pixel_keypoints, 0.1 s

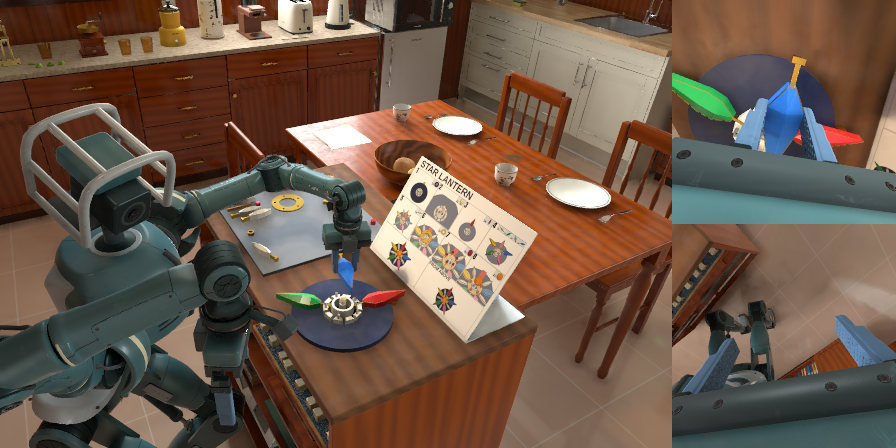R -149 233 788, -3 84 55, -1 55 -84, 110. L 22 107 1341, -4 83 56, 98 -8 18, 37. Base. Camera 911, 2 -83 -55

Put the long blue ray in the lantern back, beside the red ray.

R392645500 L517520469524577471506583468 B500500500
